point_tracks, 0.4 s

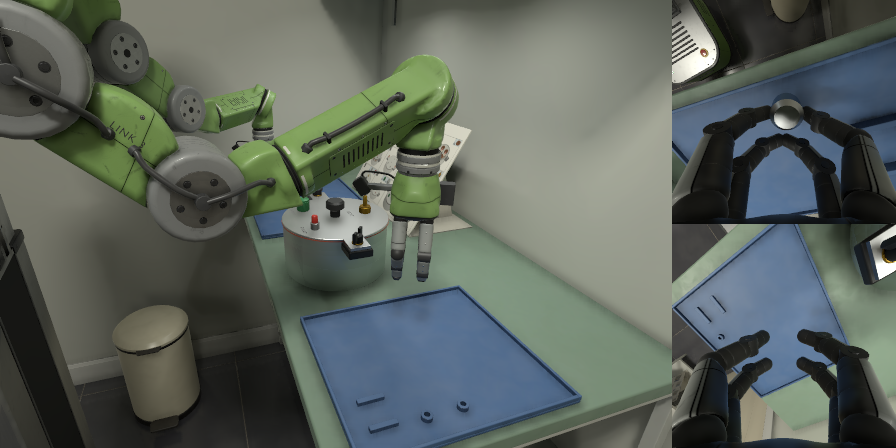R 114 62 633, 1 91 41, 21 -40 89, 30, tips 19 -23 146, 18 23 146, -18 23 146, -18 -22 146. L -204 -104 1227, 1 91 41, 1 -41 91, 28, tips 19 24 146, 18 -20 146, -18 -6 145, -18 3 146. Base. Camera 465, -1 -91 -41
0: (415.0, 189.6, 0.584)
1: (408.5, 271.7, 0.611)
2: (410.0, 255.9, 0.656)
3: (0.019, -0.023, 0.146)
4: (0.018, 0.023, 0.146)
5: (-0.018, 0.023, 0.146)
6: (-0.018, -0.022, 0.146)
10: (263.3, 148.5, 1.178)
11: (267.7, 185.6, 1.249)
12: (265.0, 191.0, 1.205)
13: (0.019, 0.024, 0.146)
14: (0.018, -0.020, 0.146)
15: (-0.018, -0.006, 0.145)
16: (-0.018, 0.003, 0.146)
base: (0.000, 0.000, 0.000)

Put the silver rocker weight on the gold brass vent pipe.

0: (415.1, 189.7, 0.584)
1: (408.6, 271.8, 0.611)
2: (410.1, 256.0, 0.655)
3: (0.018, -0.023, 0.146)
6: (-0.018, -0.023, 0.146)
10: (276.9, 138.4, 1.115)
11: (280.4, 179.0, 1.179)
12: (278.8, 182.6, 1.149)
13: (0.019, -0.007, 0.131)
14: (0.018, 0.023, 0.120)
15: (-0.018, 0.033, 0.115)
16: (-0.018, -0.037, 0.113)
